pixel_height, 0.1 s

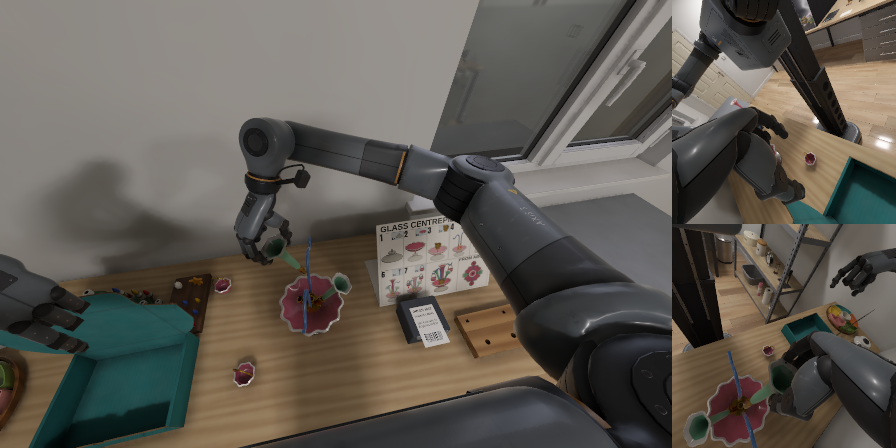R -129 407 295, 28 96 3, -73 23 -64, 35, tips 17 20 123, 26 74 124, 6 69 124, -13 42 56. L -427 382 120, 0 100 -1, -96 0 29, 47, tips 17 -3 124, 27 -89 125, 6 -44 75, -13 -40 66. Base. Head -10 48. Camera 798, 0 74 67, 100 0 0

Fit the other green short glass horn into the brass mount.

R255250366503515496485t501516497i499492499m500490496r500500500 L063329416500500500499t500500500i500500500m500500500r500500499 B500500500
